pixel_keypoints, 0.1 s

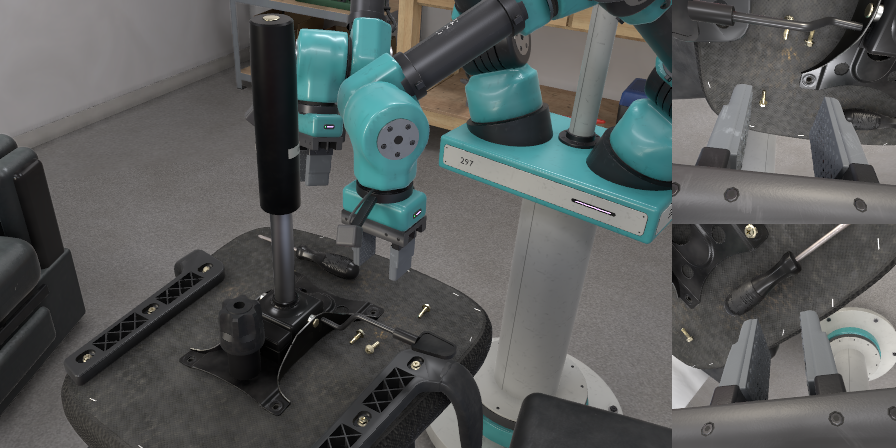R -39 -78 1108, -7 97 25, -45 -26 85, 26. L 61 45 892, 1 85 53, -79 -32 52, 45. Camera 1450, 0 -85 -53

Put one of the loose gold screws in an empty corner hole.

L551435510530541507567565511
